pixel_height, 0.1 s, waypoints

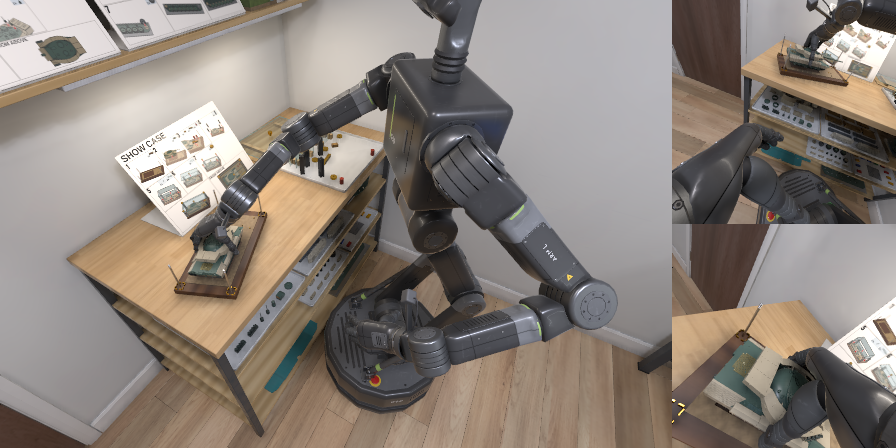R -346 740 645, 0 100 -1, -99 0 10, 96, tips 15 -12 123, 20 104 125, 4 100 126, -13 102 122, -28 98 106. L 98 750 435, 12 66 75, 98 -21 3, 96, tips 15 12 123, 21 -106 124, 4 -106 125, -13 -107 122, -28 -104 102. Base. Camera 804, 0 70 71, 100 -1 0

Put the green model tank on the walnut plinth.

R216248064500499500488t499528504i501486503m500491501r501494500l500501500 L372316054499500500500 B500500500
